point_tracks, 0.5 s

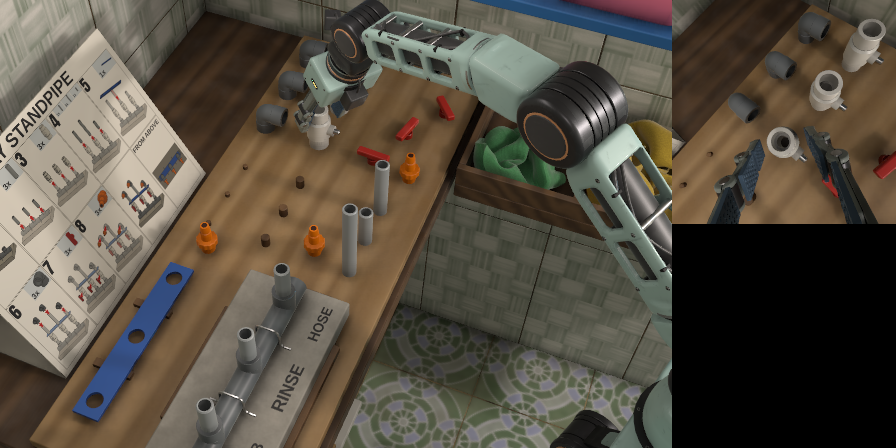R -23 -180 1506, -22 29 93, 86 -40 32, 56. Base. Camera 1156, 0 -63 -78
0: (336.8, 81.0, 1.394)
1: (300.4, 120.9, 1.494)
2: (340.6, 104.2, 1.519)
base: (0.000, 0.000, 0.000)

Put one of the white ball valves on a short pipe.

0: (334.6, 90.7, 1.416)
1: (298.8, 129.3, 1.516)
2: (338.4, 112.7, 1.541)
